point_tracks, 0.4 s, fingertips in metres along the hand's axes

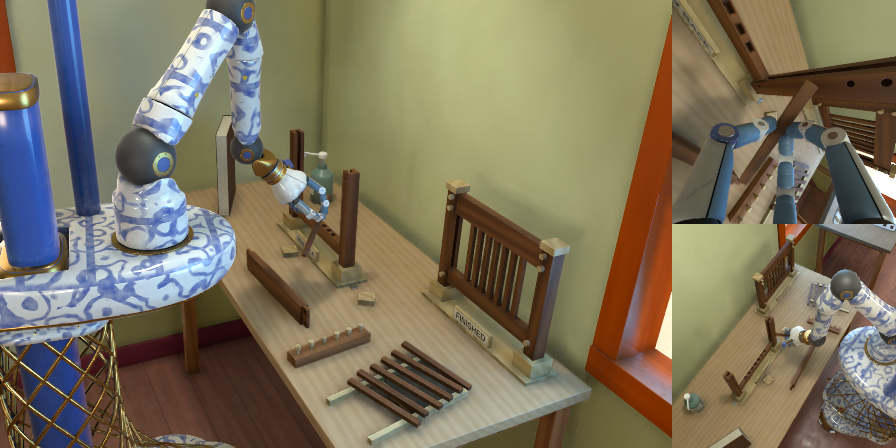R -39 -25 1710, 65 58 49, 69 -18 -70, 9, tips 0 -18 146, 6 7 144, -7 7 144. Base. Camera 1635, 4 -90 -44
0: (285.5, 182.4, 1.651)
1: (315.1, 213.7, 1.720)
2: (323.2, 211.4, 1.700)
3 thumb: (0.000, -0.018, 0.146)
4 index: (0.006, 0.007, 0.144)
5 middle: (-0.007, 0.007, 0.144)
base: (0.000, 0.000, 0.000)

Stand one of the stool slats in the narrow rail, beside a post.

0: (280.0, 181.1, 1.684)
1: (316.1, 201.7, 1.755)
2: (320.6, 201.3, 1.739)
3 thumb: (0.000, -0.009, 0.143)
4 index: (0.002, 0.001, 0.141)
5 middle: (-0.004, 0.002, 0.141)
